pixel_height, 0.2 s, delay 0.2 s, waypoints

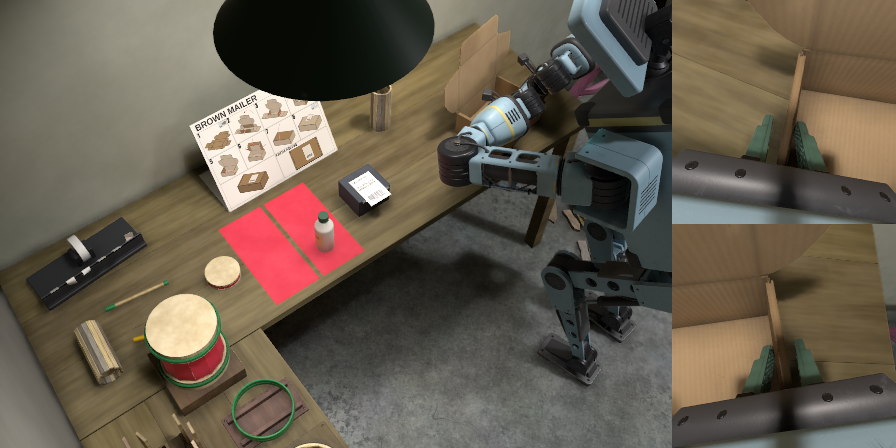R 487 1501 1564, -30 81 50, 64 -21 73, 28. L 351 1500 1404, -54 81 24, 64 21 74, 29. Base. Camera 1531, -2 81 59, 100 3 0

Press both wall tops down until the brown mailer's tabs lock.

R513099015500500500499 L472139017500500500499 B500500500
